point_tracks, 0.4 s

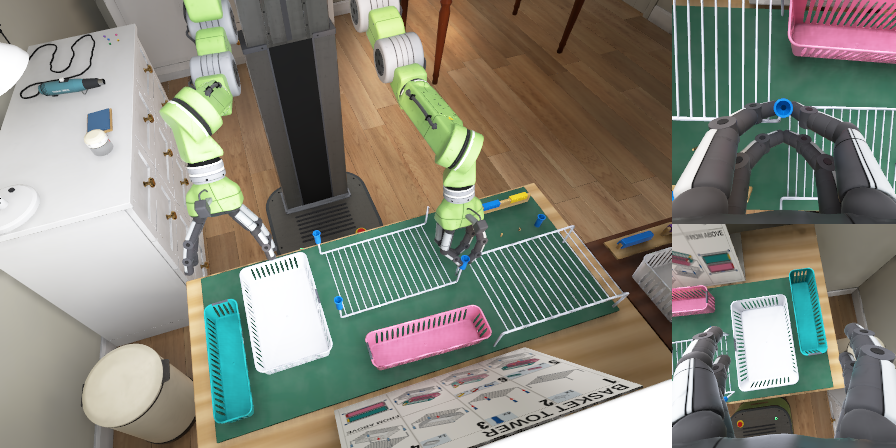R -193 60 738, 15 92 37, -98 18 -3, 126, tips 18 -74 147, 18 74 147, -18 74 147, -18 -74 147. L 271 68 881, 17 83 53, -96 27 -11, 6, tips 19 10 145, 18 -12 145, -18 -5 145, -18 4 145. Base. Camera 870, -8 -59 -80
0: (212.6, 194.1, 0.693)
1: (269.3, 248.5, 0.740)
2: (190.4, 262.9, 0.735)
3: (0.018, -0.074, 0.147)
4: (0.018, 0.074, 0.147)
5: (-0.018, 0.074, 0.147)
6: (-0.018, -0.074, 0.147)
10: (458.0, 207.8, 0.817)
11: (453.1, 255.9, 0.879)
12: (463.9, 252.6, 0.882)
13: (0.019, 0.010, 0.145)
14: (0.018, -0.012, 0.145)
15: (-0.018, -0.005, 0.145)
16: (-0.018, 0.004, 0.145)
base: (0.000, 0.000, 0.000)

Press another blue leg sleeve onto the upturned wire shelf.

0: (212.5, 193.9, 0.693)
1: (269.2, 248.3, 0.740)
2: (190.3, 262.7, 0.735)
10: (457.5, 209.9, 0.822)
11: (453.9, 257.1, 0.885)
12: (462.3, 254.6, 0.887)
13: (0.019, -0.024, 0.121)
14: (0.018, 0.035, 0.107)
15: (-0.018, 0.040, 0.105)
16: (-0.018, -0.042, 0.102)
